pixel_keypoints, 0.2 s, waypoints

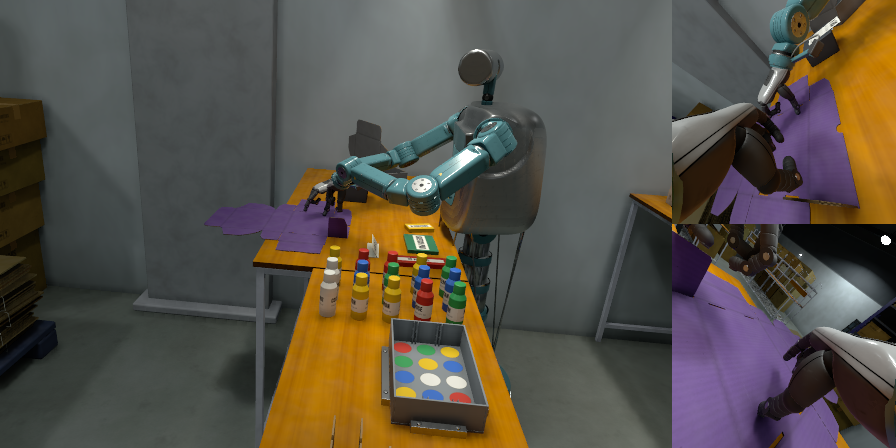R -79 -52 1957, -35 92 16, -79 -19 -58, 50, tips 15 2 125, 15 92 126, 6 44 74. L -7 -53 1806, -11 89 44, 41 44 -80, 15, tips 17 -26 106, 17 -68 108, 6 -43 74. Base. Camera 658, 6 -94 -34

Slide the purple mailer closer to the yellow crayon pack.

R490429501488475502471469499t504497500i500499500m500500499 L498432477496484477489475480t498510503i498489503m500500500 B501500500
